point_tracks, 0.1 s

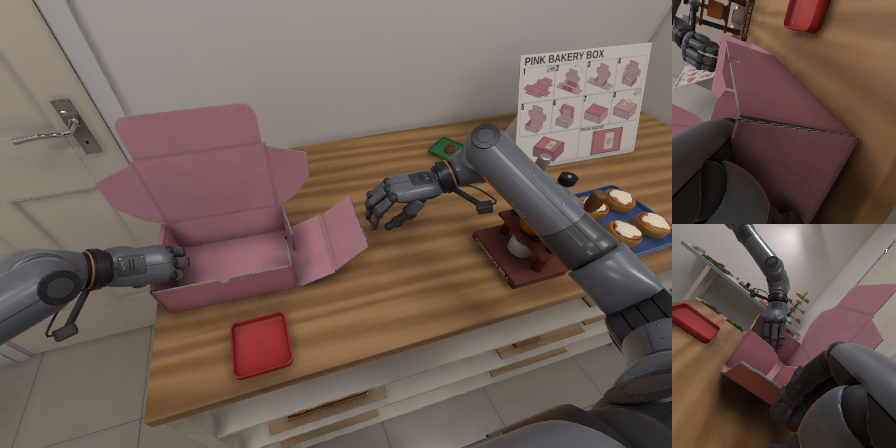R 97 -2 652, -44 65 62, -88 -21 -42, 21, tips 16 28 124, 25 66 125, 6 66 124, -14 66 122. L -330 96 633, -9 13 99, -98 17 -11, 4, tips 17 -33 124, 24 -53 124, 6 -53 125, -13 -53 121. Base. Head -17 47. Camera 1420, 0 -68 -73
0: (416.3, 179.4, 0.578)
1: (389.6, 223.9, 0.660)
2: (373.5, 219.8, 0.643)
3: (0.016, 0.028, 0.124)
4: (0.025, 0.066, 0.125)
5: (0.006, 0.066, 0.124)
6: (-0.014, 0.066, 0.122)
10: (140.7, 271.4, 0.514)
11: (166.0, 271.4, 0.631)
12: (178.0, 269.2, 0.634)
13: (0.017, -0.033, 0.124)
14: (0.024, -0.053, 0.124)
15: (0.006, -0.053, 0.125)
16: (-0.013, -0.053, 0.121)
base: (0.000, 0.000, 0.000)
head: (-0.290, 0.824)

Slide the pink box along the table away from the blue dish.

0: (413.3, 197.0, 0.610)
1: (386.9, 237.0, 0.692)
2: (371.9, 233.2, 0.675)
3: (0.017, 0.028, 0.124)
10: (140.2, 271.1, 0.514)
11: (166.8, 271.0, 0.631)
12: (177.0, 269.1, 0.633)
13: (0.020, -0.062, 0.112)
14: (0.023, -0.039, 0.118)
15: (0.006, -0.045, 0.120)
16: (-0.013, -0.048, 0.119)
head: (-0.289, 0.824)
